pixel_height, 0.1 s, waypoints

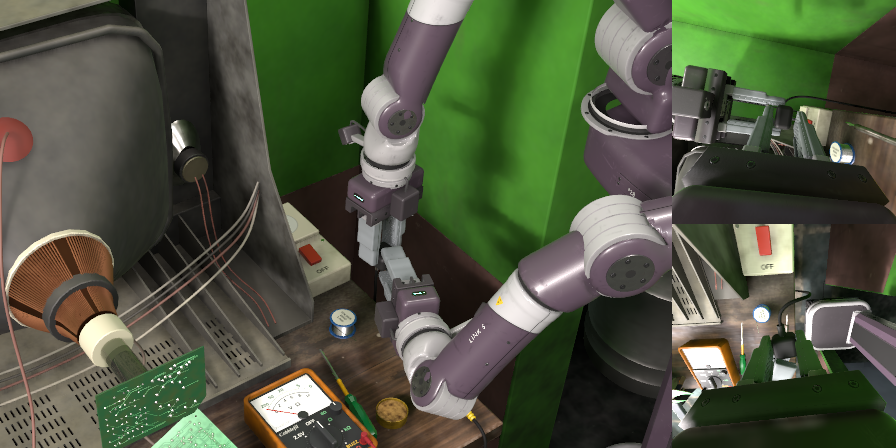R 99 976 1147, 0 100 0, 73 1 68, 33. L 115 988 1120, -24 1 97, 0 100 -1, 31. Camera 1113, 3 63 77, 100 -4 0

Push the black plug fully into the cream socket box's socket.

R367235140500527500490 L397276128500499500500
